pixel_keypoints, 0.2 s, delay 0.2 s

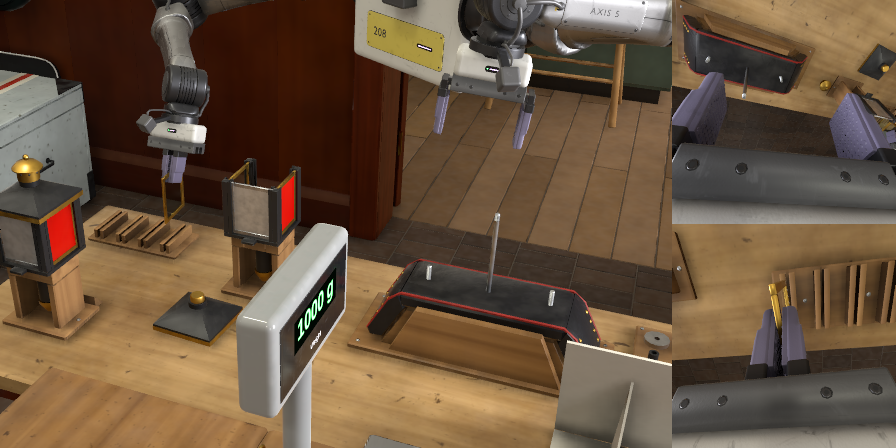R -314 -92 1665, -15 98 10, -95 -17 24, 3. L 189 -126 1151, -14 90 40, -97 -20 11, 94. Base. Camera 1681, 2 -88 -48

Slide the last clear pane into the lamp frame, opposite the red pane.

R342284473344382479335381475 L660224500 B500500500
